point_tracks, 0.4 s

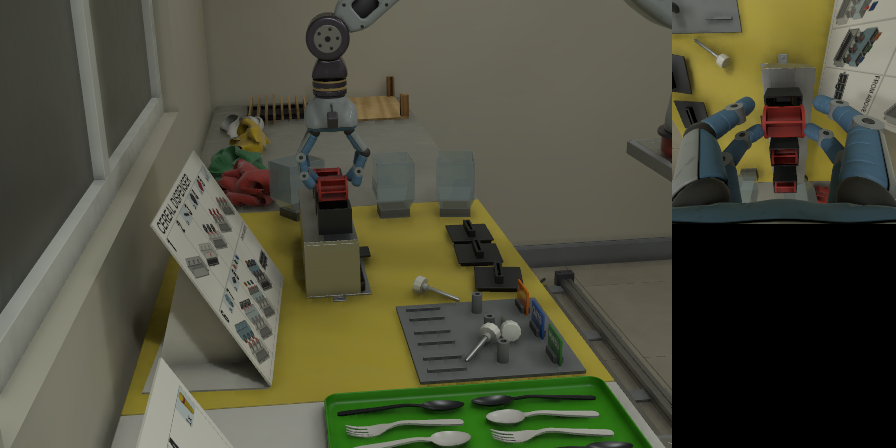R -6 -84 1571, 3 94 33, -100 6 -6, 64, tips 18 -40 147, 18 40 147, -18 32 147, -18 -32 146. Base. Camera 649, -4 -94 -33
0: (329.5, 110.7, 1.531)
1: (355.0, 175.1, 1.573)
2: (308.6, 177.5, 1.568)
3: (0.018, -0.040, 0.147)
4: (0.018, 0.040, 0.147)
5: (-0.018, 0.032, 0.147)
6: (-0.018, -0.032, 0.146)
base: (0.000, 0.000, 0.000)

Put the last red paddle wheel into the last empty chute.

0: (333.3, 111.0, 1.532)
1: (355.9, 176.3, 1.574)
2: (309.5, 176.9, 1.568)
5: (-0.018, 0.019, 0.144)
6: (-0.018, -0.020, 0.144)
